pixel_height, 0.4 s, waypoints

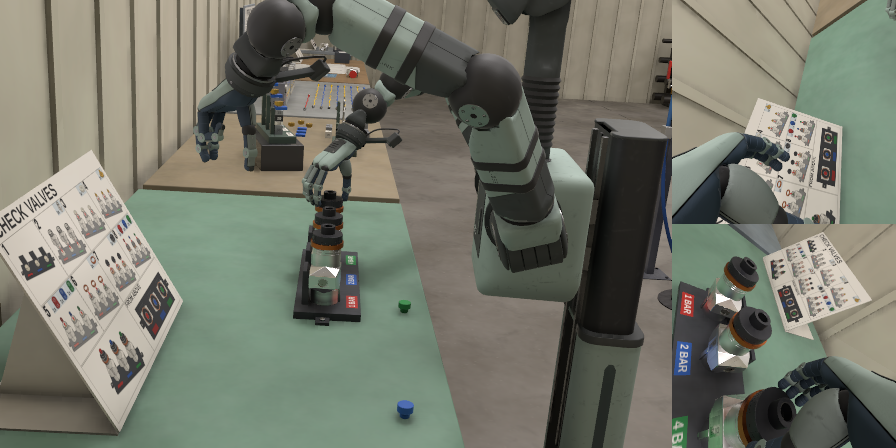R 12 405 1507, 0 100 1, -79 0 -62, 57, tips 13 4 104, 18 74 105, 3 74 105, -11 74 102. L -132 232 1046, 1 100 -1, 76 -1 -65, 66, tips 13 0 105, 20 -79 106, 5 -78 106, -8 -34 55. Base. Camera 547, 2 29 96, 100 -5 0

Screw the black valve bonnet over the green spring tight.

R330197141500404499501t500500500i500500500m500500500 L227157315500500500499t500500500i500500500m500500500r500500500 B500500500
